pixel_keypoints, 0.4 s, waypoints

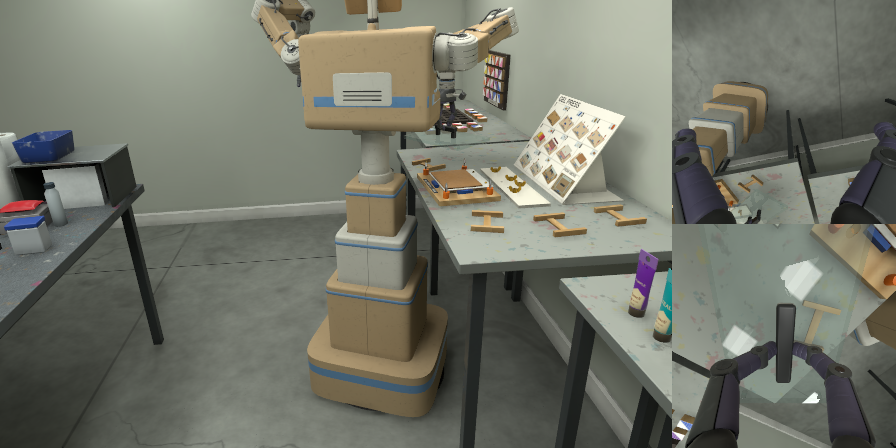R 431 -384 1920, 6 91 40, -80 28 -53, 12, tips 0 -14 145, 0 15 146. L -136 -606 2119, 6 92 40, 18 -40 90, 126, tips 0 101 127, 0 -103 129. Base. Camera 1412, -6 -92 -40

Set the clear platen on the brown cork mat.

R609306500610351498606353501t500541470i500446450 L466247500472287500464295500t500501499i500500500 B470504448
